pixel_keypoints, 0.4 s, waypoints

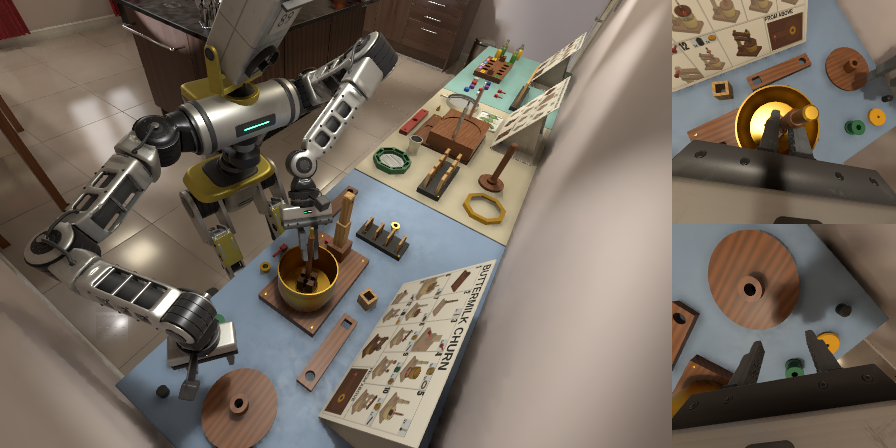R -249 281 652, -12 66 75, -95 16 -29, 58. L -61 71 754, 7 97 25, -95 14 -28, 13. Base. Camera 1581, 12 -66 -74

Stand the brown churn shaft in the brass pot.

R365671500 L468469500463547497483541503 B500500500
